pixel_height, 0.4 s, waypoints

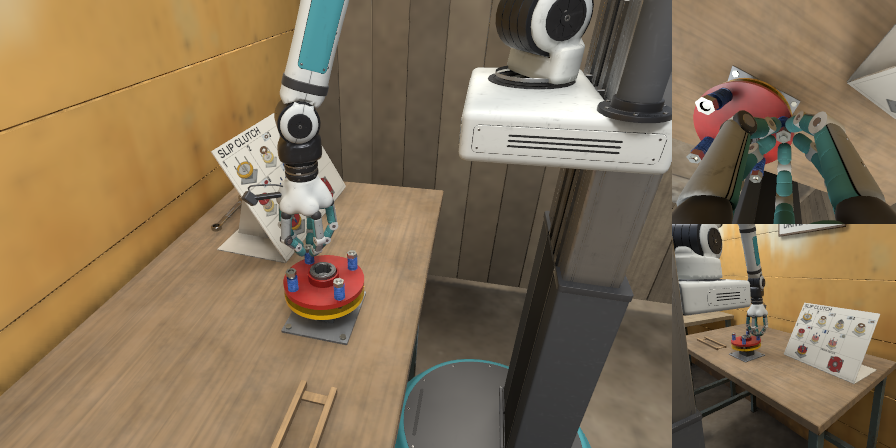R -74 465 705, 0 100 0, 68 0 74, 23, tips 0 -19 146, 18 -7 146, 12 15 146, -11 16 146, -18 -5 146. Base. Camera 591, -2 51 86, 100 4 0

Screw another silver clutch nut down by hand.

R307244126500500500493t500503500i496503500m498498500r502497500l502500500 B500500500
